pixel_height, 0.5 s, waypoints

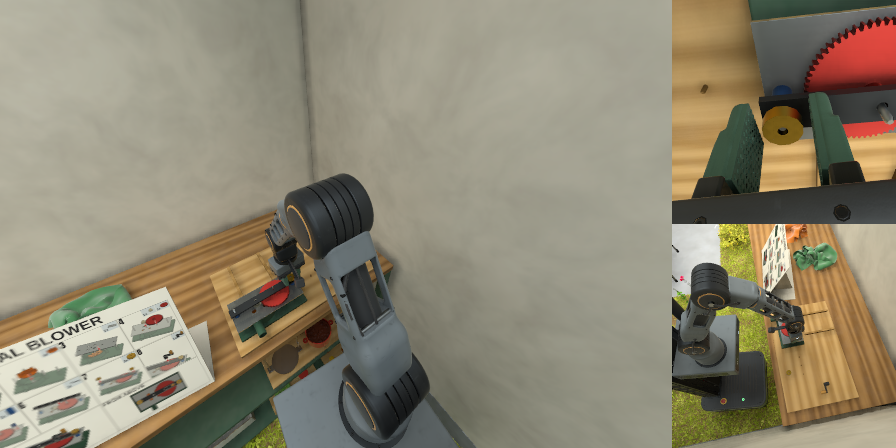R -152 629 432, -1 100 0, -75 -1 -66, 35. Base. Camera 737, 0 67 74, 100 0 0

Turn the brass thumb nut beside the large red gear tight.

R289275107500374500500 B500500500
